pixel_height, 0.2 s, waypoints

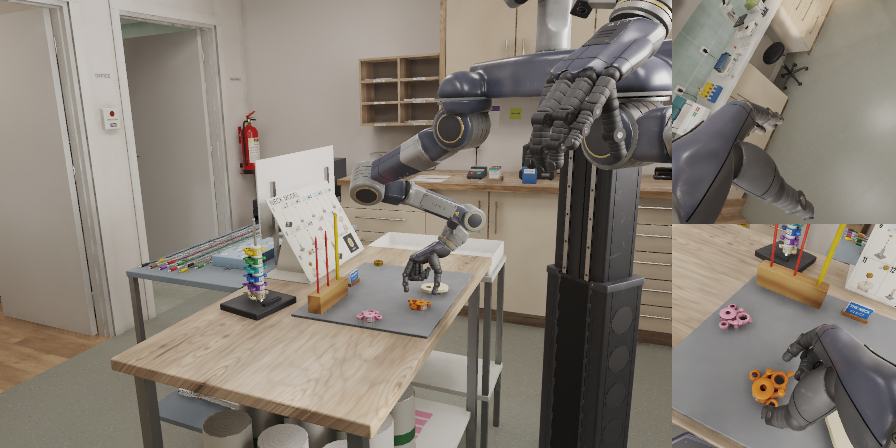R 210 508 1376, -16 91 -39, -93 0 38, 40, tips 15 9 125, 15 85 126, 6 44 74, -10 40 66, -21 39 60. L 259 66 577, 0 100 0, 92 0 40, 96, tips 15 12 123, 21 -106 124, 4 -106 125, -13 -107 122, -28 -104 102. Base. Camera 565, -1 23 97, 100 4 0

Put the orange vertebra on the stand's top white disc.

R418296039500500500501t500499500i500500500m500500500l500500501 L578153499 B500500500
